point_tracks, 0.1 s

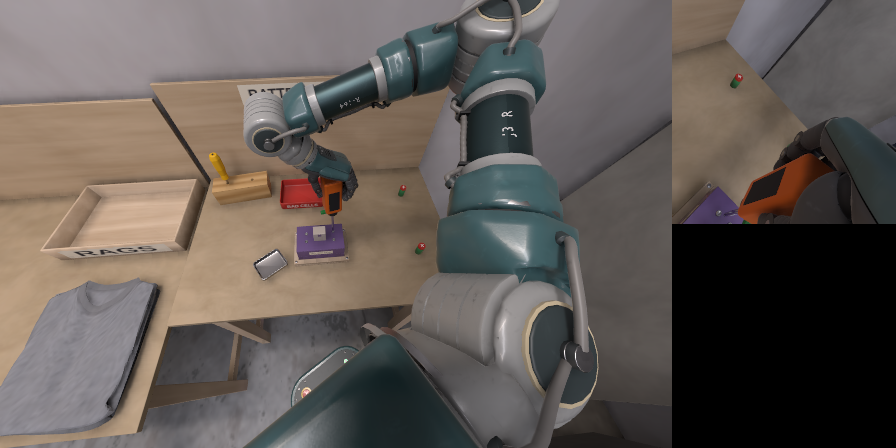R -10 -80 532, 0 57 82, 95 -26 18, 36, tips 16 20 124, 21 70 125, 4 70 125, -12 70 122, -28 66 109. Base. Head -35 56. Camera 656, 0 -55 -83
0: (329.4, 146.4, 0.434)
1: (319.4, 192.1, 0.527)
2: (341.7, 186.6, 0.537)
3: (0.016, 0.020, 0.124)
4: (0.021, 0.070, 0.125)
5: (0.004, 0.070, 0.125)
6: (-0.012, 0.070, 0.122)
7: (-0.028, 0.066, 0.109)
base: (0.000, 0.000, 0.000)
head: (-0.604, 0.979)

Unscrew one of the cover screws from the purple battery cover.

0: (329.6, 153.1, 0.428)
1: (322.9, 197.4, 0.523)
2: (339.4, 193.2, 0.530)
3: (0.019, 0.063, 0.107)
4: (0.020, 0.049, 0.118)
5: (0.005, 0.056, 0.120)
6: (-0.012, 0.065, 0.120)
head: (-0.601, 0.978)
